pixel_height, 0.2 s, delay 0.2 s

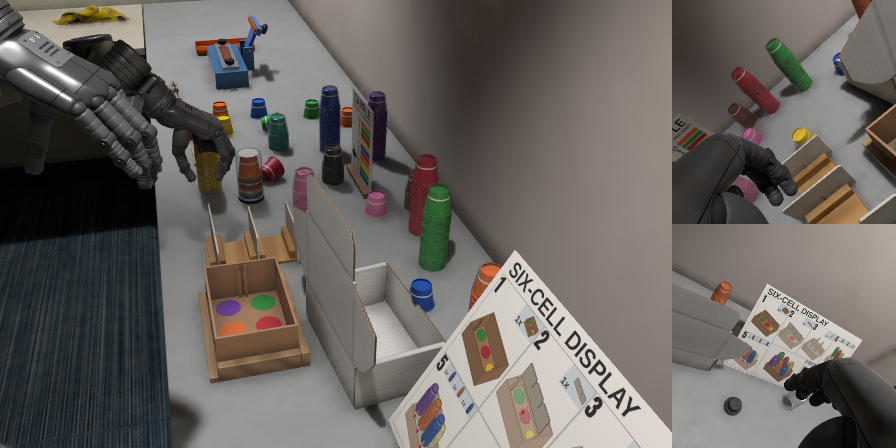R -240 306 591, 0 100 0, 100 0 -4, 96, tips 15 -12 123, 21 106 124, 4 106 125, -13 107 122, -28 104 102. L -227 555 1042, 4 100 1, -98 5 -17, 32, tips 15 -22 124, 24 -70 125, 6 -70 125, -10 -40 66, -22 -39 59. Base. Camera 745, 0 54 84, 100 0 0

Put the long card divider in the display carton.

R092164439 L209200131500493498501t500499500i500499500m501499500r500500501l501500501 B500500500
